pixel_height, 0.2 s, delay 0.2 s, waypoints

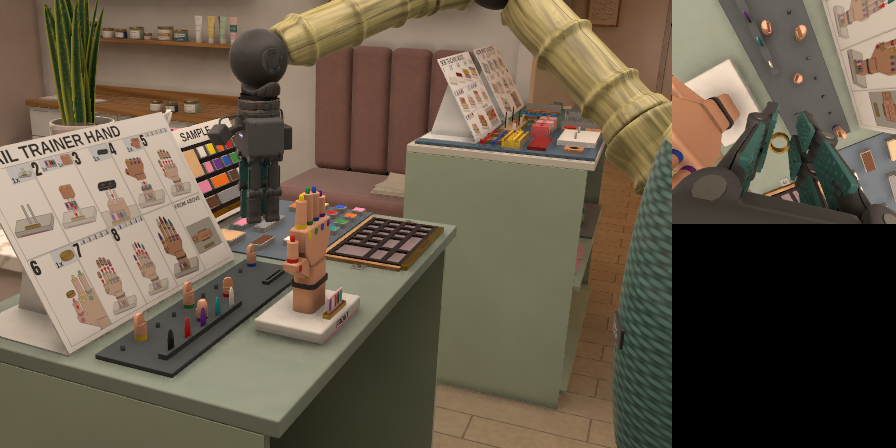R -114 327 1100, -1 100 0, -41 0 91, 23. Camera 481, 1 30 95, 100 -2 0

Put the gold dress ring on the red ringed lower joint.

R273172234500454499477
